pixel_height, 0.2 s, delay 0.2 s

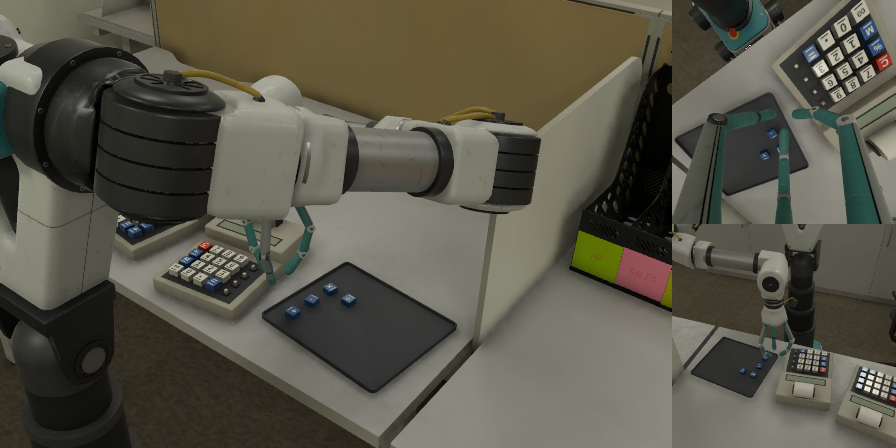R -91 752 1009, 0 100 0, 16 0 99, 29, tips 0 -21 199, 18 11 199, -18 11 199. Camera 821, 1 55 84, 100 -1 0

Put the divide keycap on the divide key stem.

R338280051500455500500t500501501i500500501m500500500
